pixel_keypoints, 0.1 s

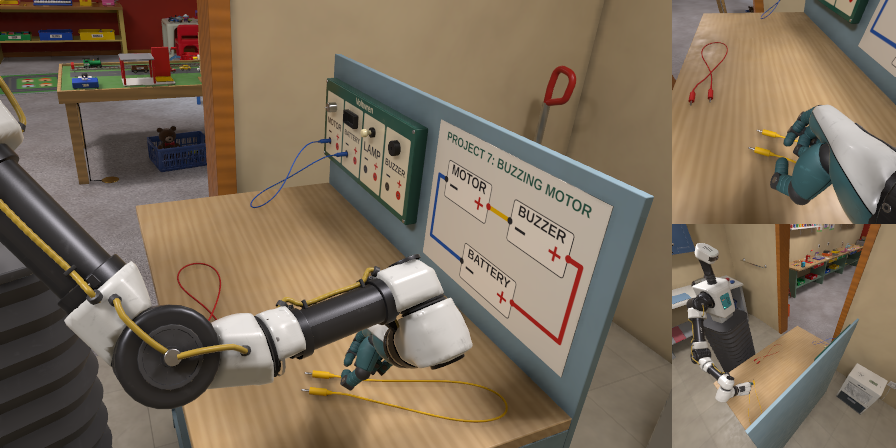R 12 228 836, -57 73 39, 13 -38 91, 8, tips 17 31 106, 18 64 108, 7 44 74, -10 40 66, -22 39 60. Base. Camera 1464, 5 -89 -45

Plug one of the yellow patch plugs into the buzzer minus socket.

R550657506505740513506724507t500500500i499500500m500500499r500500499l500500499 B500500500
